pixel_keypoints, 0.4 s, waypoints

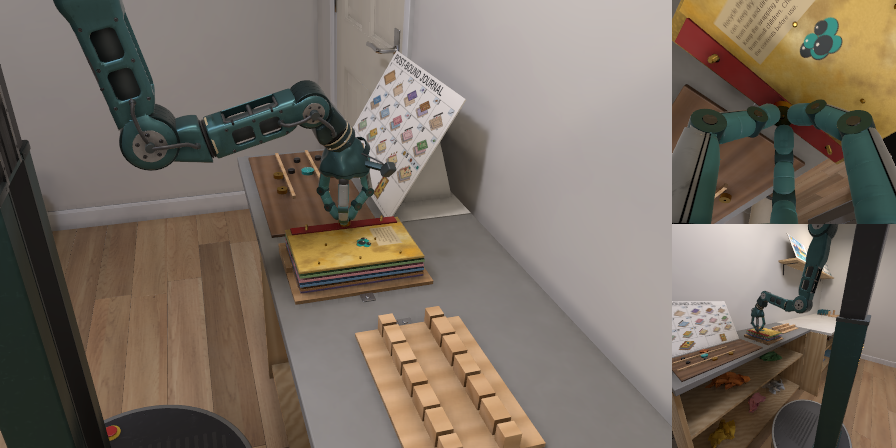R 16 -17 1146, 0 87 50, -89 22 -39, 10, tips 0 -13 149, 11 6 149, -12 7 150. Base. Camera 630, 0 -87 -49

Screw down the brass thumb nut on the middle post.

R508402502516485502499490501t500520487i474485479m528484478
